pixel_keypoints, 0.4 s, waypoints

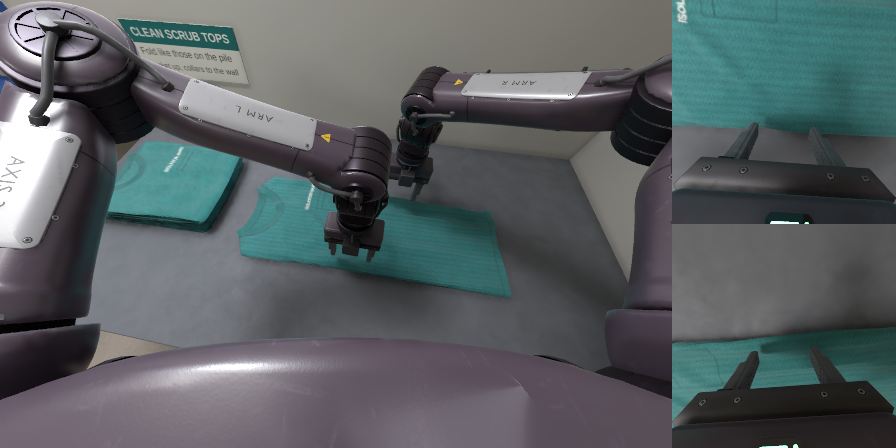R 173 -84 665, 0 54 84, 98 17 -11, 72. L 35 66 554, 0 54 84, 98 17 -10, 72. Base. Head 0 57. Camera 566, 0 -54 -84

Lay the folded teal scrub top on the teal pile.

R553404510528449509561457509 L534504515547550512508539513 B500500500
